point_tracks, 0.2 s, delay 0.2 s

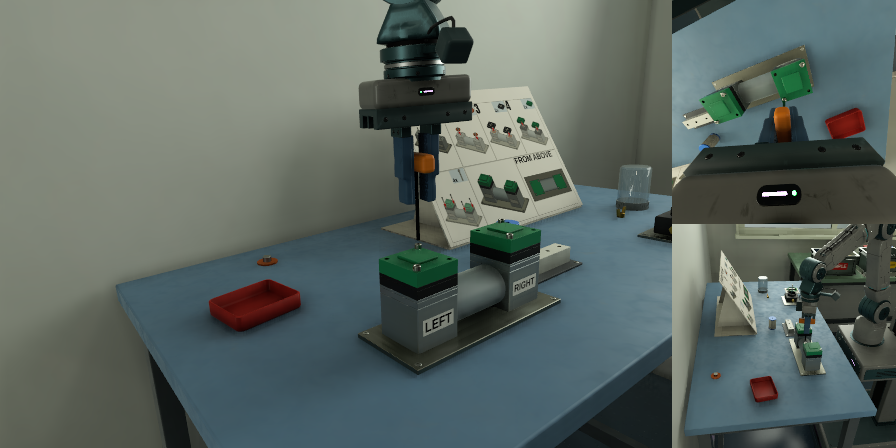R 91 -36 524, 7 96 27, -94 15 -31, 15. Base. Camera 275, -6 -96 -26
0: (413.4, 77.8, 0.492)
1: (430.1, 188.2, 0.529)
2: (402.2, 192.3, 0.519)
base: (0.000, 0.000, 0.000)

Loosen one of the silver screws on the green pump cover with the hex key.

0: (412.4, 77.9, 0.491)
1: (424.1, 190.9, 0.518)
2: (407.6, 190.0, 0.529)
